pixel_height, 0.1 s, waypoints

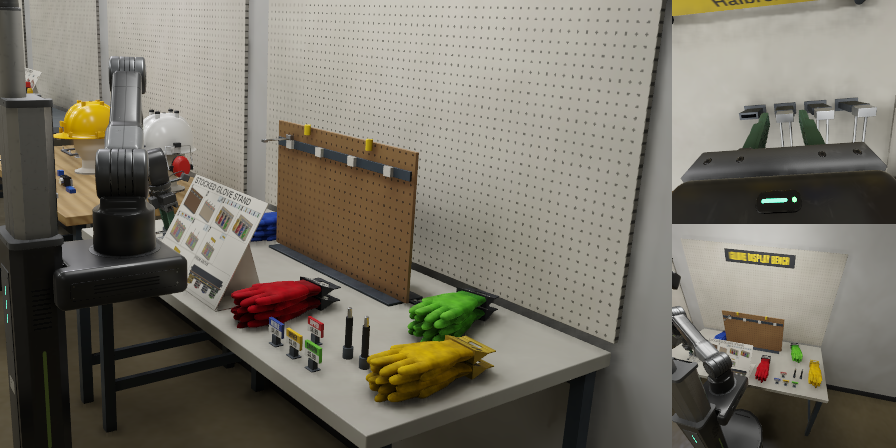R -509 662 2418, 19 97 14, 58 0 -81, 42. Base. Camera 718, 1 25 97, 100 -4 0

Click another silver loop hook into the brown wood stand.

R169226057500501501458 B500500500
